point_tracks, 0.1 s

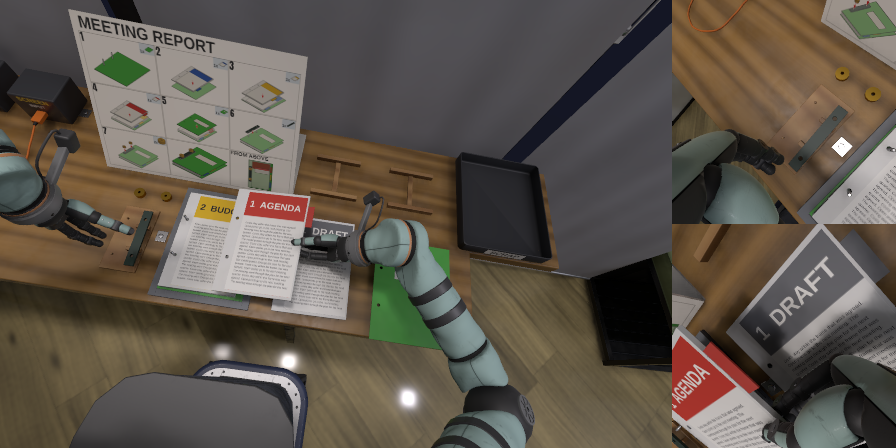R -74 37 626, -99 -14 1, -6 44 90, 0, tips 13 35 104, 18 46 106, 4 48 104. L -363 16 531, 54 43 72, 83 -13 -54, 81, tips 13 10 103, 18 -89 104, 3 -90 105. Base. Camera 679, 12 -41 -90
0: (358.5, 251.5, 0.625)
1: (296.0, 240.5, 0.617)
2: (296.5, 244.6, 0.635)
3: (0.013, 0.035, 0.104)
4: (0.018, 0.046, 0.106)
5: (0.004, 0.048, 0.104)
10: (19.6, 196.8, 0.444)
11: (126.2, 229.1, 0.504)
12: (97.5, 236.3, 0.559)
13: (0.013, 0.010, 0.103)
14: (0.018, -0.089, 0.104)
15: (0.003, -0.090, 0.105)
base: (0.000, 0.000, 0.000)

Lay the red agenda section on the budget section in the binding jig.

0: (338.8, 248.1, 0.626)
1: (276.1, 236.9, 0.617)
2: (277.0, 241.2, 0.634)
3: (0.019, 0.066, 0.085)
4: (0.016, 0.023, 0.093)
5: (0.004, 0.039, 0.100)
10: (19.4, 196.8, 0.445)
11: (126.0, 229.0, 0.504)
12: (97.4, 236.3, 0.559)
13: (0.013, 0.010, 0.104)
